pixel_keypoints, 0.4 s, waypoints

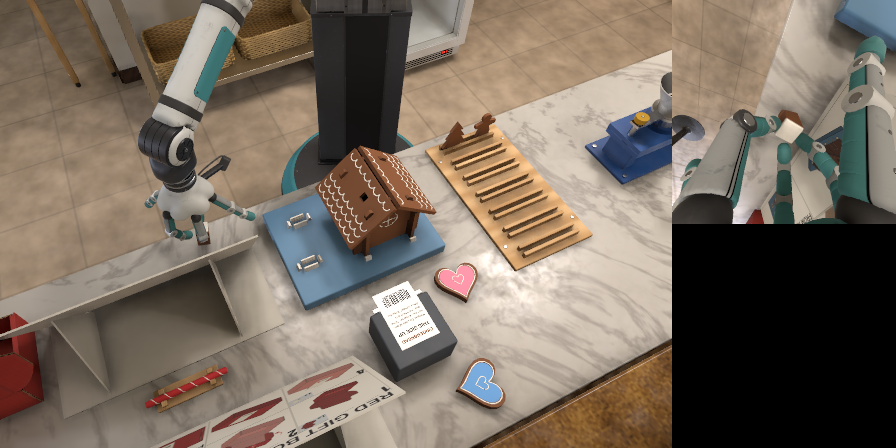R -287 5 1037, -3 56 83, -12 82 -56, 27, tips 0 -20 146, 107 -34 135, 13 18 147, -13 18 147, -109 -36 132. Base. Camera 927, -2 -55 -83

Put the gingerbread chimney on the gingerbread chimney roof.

R347447496363488495358512499t500501500i504499496m499499500r500500500l500500500
